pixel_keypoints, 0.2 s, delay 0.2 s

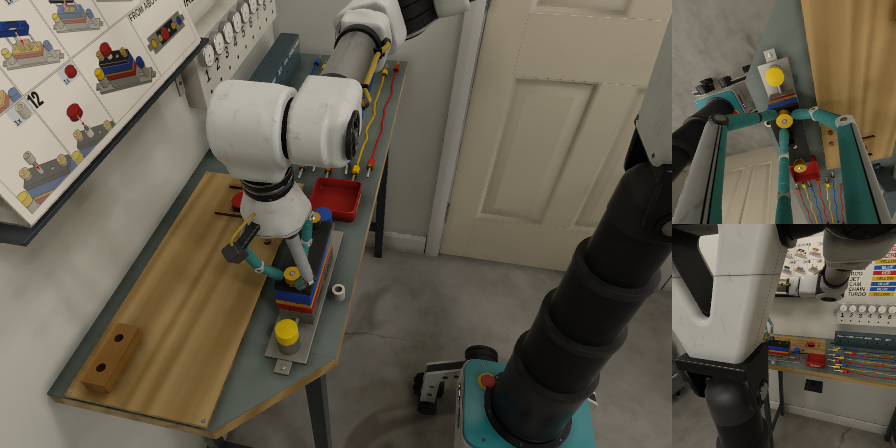R -63 73 698, 6 59 81, -53 -67 52, 25, tips 0 -18 199, 17 10 199, -17 10 199. Base. Camera 663, -3 -69 -72

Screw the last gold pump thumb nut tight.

R443498495475568512436572479t500494501i505502500m496503500 B500500500
